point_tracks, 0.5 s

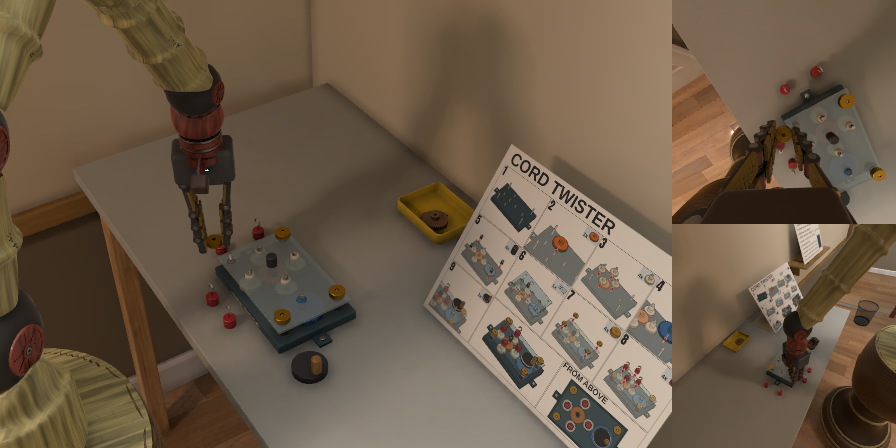R -199 17 1451, 1 76 64, 99 -8 8, 24. Base. Camera 1034, -1 -77 -64
0: (204.8, 174.9, 1.374)
1: (199.1, 234.8, 1.450)
2: (226.2, 232.6, 1.453)
base: (0.000, 0.000, 0.000)

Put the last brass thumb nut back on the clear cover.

0: (217.0, 169.6, 1.370)
1: (218.9, 231.0, 1.444)
2: (230.4, 227.2, 1.451)
